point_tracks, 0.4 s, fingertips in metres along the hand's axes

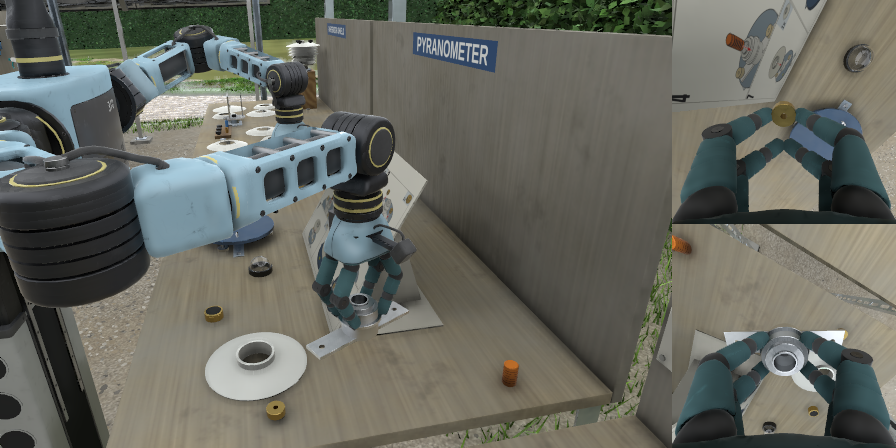R 32 109 640, 4 91 41, -79 28 -54, 31, tips 19 -23 131, 19 24 131, -19 25 131, -19 -23 131. L -95 -99 1088, 3 91 40, -79 27 -55, 19, tips 19 17 130, 19 -18 131, -19 -7 127, -19 7 127. Base. Camera 498, -3 -91 -41
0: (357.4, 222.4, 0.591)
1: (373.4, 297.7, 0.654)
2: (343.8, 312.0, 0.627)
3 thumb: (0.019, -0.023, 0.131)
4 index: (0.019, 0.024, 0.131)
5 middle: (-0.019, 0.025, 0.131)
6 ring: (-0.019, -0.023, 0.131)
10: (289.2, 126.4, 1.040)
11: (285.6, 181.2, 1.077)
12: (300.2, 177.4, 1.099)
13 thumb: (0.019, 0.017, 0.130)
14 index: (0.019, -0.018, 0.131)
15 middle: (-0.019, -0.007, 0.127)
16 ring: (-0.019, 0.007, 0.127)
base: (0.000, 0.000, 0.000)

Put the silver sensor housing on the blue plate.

0: (303.6, 194.2, 0.648)
1: (316.0, 266.9, 0.710)
2: (299.7, 277.4, 0.683)
3 thumb: (0.019, 0.003, 0.120)
4 index: (0.019, -0.014, 0.111)
5 middle: (-0.019, -0.014, 0.111)
6 ring: (-0.019, 0.015, 0.111)
10: (289.3, 126.4, 1.040)
11: (288.4, 180.5, 1.082)
12: (297.6, 178.1, 1.095)
13 thumb: (0.019, 0.008, 0.127)
14 index: (0.019, -0.002, 0.125)
15 middle: (-0.019, -0.003, 0.125)
16 ring: (-0.019, 0.003, 0.125)
